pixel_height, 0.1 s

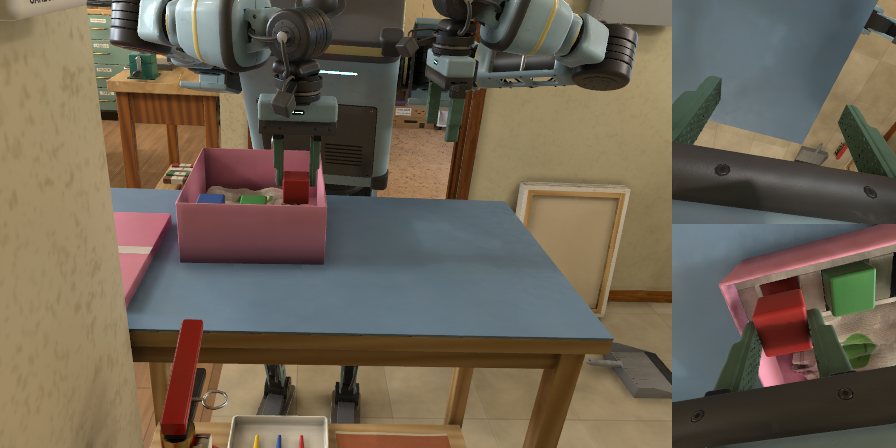R -44 303 795, 0 100 1, -100 0 -6, 39. L 197 252 947, 1 100 0, -14 0 99, 101. Base. Camera 434, 2 43 90, 100 -5 0

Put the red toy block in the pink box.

R296180124500500500489 B500500500
